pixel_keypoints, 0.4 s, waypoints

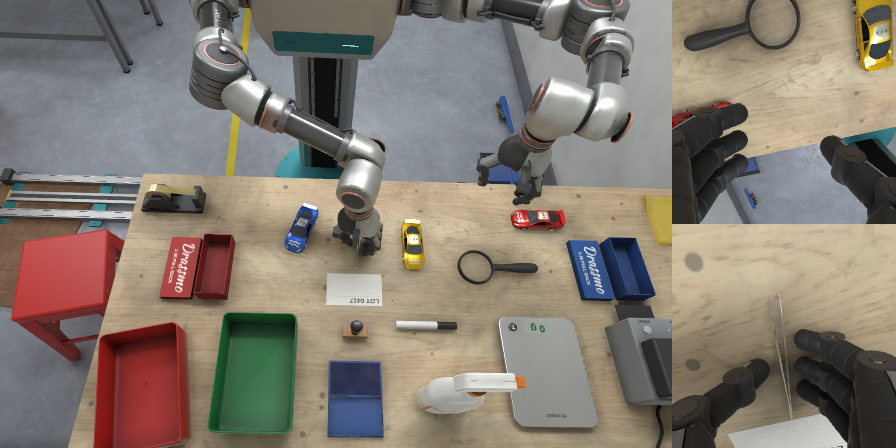R 54 44 999, 4 50 87, 99 10 -11, 19, tips 0 -21 144, 23 17 147, 0 16 146, -23 16 146. L 348 -80 878, -3 47 88, -94 -31 13, 57, tips 0 38 145, 23 -36 146, 0 -37 146, -23 -36 146. Base. Camera 921, 3 -47 -88

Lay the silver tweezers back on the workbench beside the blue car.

R523482483507520486536524484t500484501i500511500m500512500r500512500 L689389500644433500683451500t500500500i500500500m500500500r500500500 B500500500
